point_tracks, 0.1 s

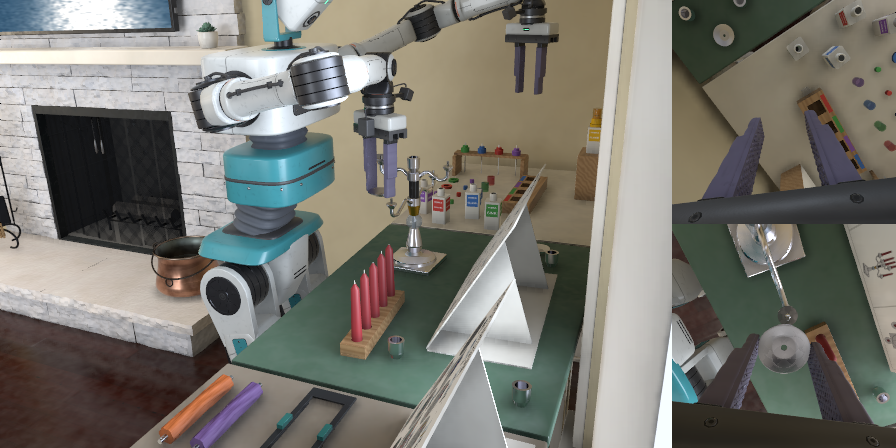R 97 -78 1423, 4 94 34, 55 26 -80, 54. L 507 -356 1715, 5 94 34, -65 -23 73, 46. Base. Camera 1426, -5 -94 -34
0: (378.6, 133.1, 1.383)
1: (369.6, 183.8, 1.452)
2: (390.0, 191.2, 1.393)
10: (530.2, 40.5, 1.674)
11: (517.1, 86.8, 1.739)
12: (538.7, 88.7, 1.691)
base: (0.000, 0.000, 0.000)

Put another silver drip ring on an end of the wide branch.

0: (380.5, 133.8, 1.385)
1: (372.3, 184.6, 1.453)
2: (391.2, 191.4, 1.398)
10: (530.1, 40.5, 1.674)
11: (517.0, 86.7, 1.739)
12: (538.7, 88.6, 1.690)
